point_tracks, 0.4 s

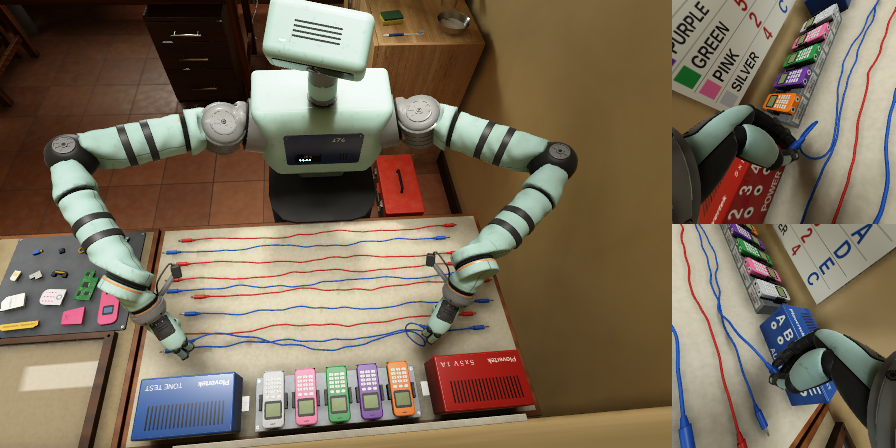R -325 258 777, -4 51 86, 57 71 -40, 5, tips 12 30 104, 20 48 105, 5 47 105. L 211 237 812, -3 51 86, 43 -77 47, 5, tips 13 -30 104, 19 -48 105, 6 -47 105. Base. Camera 892, 4 -51 -86
0: (164.1, 327.7, 0.674)
1: (182.3, 337.4, 0.782)
2: (187.0, 347.4, 0.772)
3: (0.012, 0.030, 0.104)
4: (0.020, 0.048, 0.105)
5: (0.005, 0.047, 0.105)
10: (444.1, 312.2, 0.709)
11: (430.2, 322.9, 0.818)
12: (426.8, 332.9, 0.806)
13: (0.013, -0.030, 0.104)
14: (0.019, -0.048, 0.105)
15: (0.006, -0.047, 0.105)
base: (0.000, 0.000, 0.000)

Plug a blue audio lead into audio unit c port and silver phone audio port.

0: (167.0, 326.2, 0.676)
1: (184.5, 337.8, 0.782)
2: (190.5, 343.9, 0.776)
3: (0.014, 0.046, 0.098)
4: (0.019, 0.042, 0.102)
5: (0.004, 0.040, 0.102)
10: (396.4, 313.2, 0.704)
11: (389.3, 325.7, 0.811)
12: (383.9, 332.4, 0.803)
13: (0.014, -0.045, 0.098)
14: (0.018, -0.041, 0.103)
15: (0.005, -0.040, 0.101)
